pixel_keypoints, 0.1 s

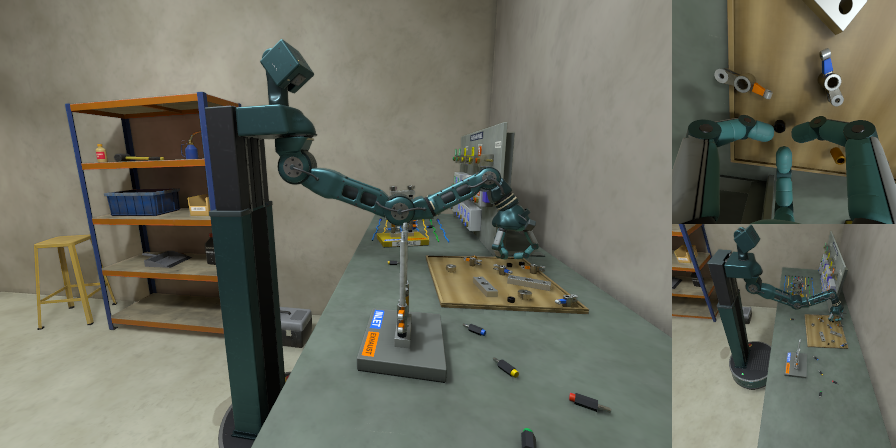R 508 102 939, 3 98 20, -87 -7 49, 23, tips 0 -21 135, 16 9 135, -16 10 135. Base. Camera 342, -3 -98 -20

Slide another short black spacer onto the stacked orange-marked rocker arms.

R673491500680552498660549502t500499501i503502501m497501502 B500500500
